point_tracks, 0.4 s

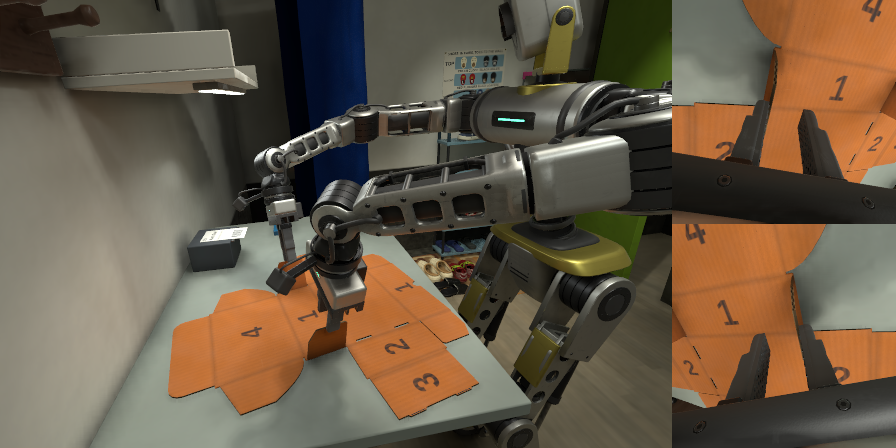R -103 71 737, 18 98 4, -34 2 94, 28. L -12 145 530, -8 77 64, -38 -62 69, 28. Base. Camera 412, -7 -93 -36
0: (278.3, 201.6, 0.732)
1: (290.8, 255.4, 0.714)
2: (286.4, 254.0, 0.760)
10: (333.9, 261.6, 0.453)
11: (322.3, 301.6, 0.547)
12: (333.4, 325.9, 0.513)
base: (0.000, 0.000, 0.000)

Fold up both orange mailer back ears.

0: (286.4, 224.6, 0.699)
1: (301.0, 281.3, 0.678)
2: (295.9, 278.9, 0.723)
10: (321.9, 269.2, 0.511)
11: (313.8, 302.3, 0.607)
12: (323.1, 324.3, 0.574)
